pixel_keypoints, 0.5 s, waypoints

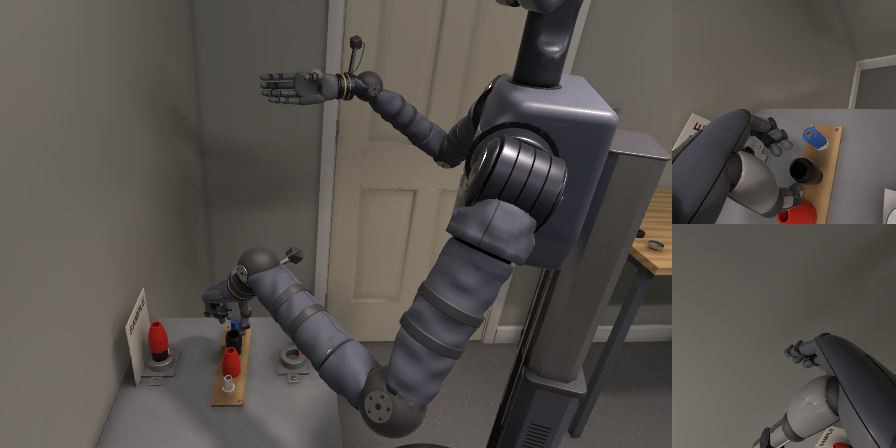R -111 -320 1053, -51 22 -83, -86 -11 50, 96, tips 15 -12 123, 21 106 124, 4 106 125, -13 107 122, -28 104 102. L -209 202 973, -6 88 47, 73 36 -58, 40, tips 15 -20 124, 24 -75 125, 6 -75 125, -10 -40 65, -22 -39 59. Base. Camera 741, 6 -88 -47

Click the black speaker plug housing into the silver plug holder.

R479286500 L395591517408673514388650518t500504500i500497500m500497500r500500500l500500500 B500500500
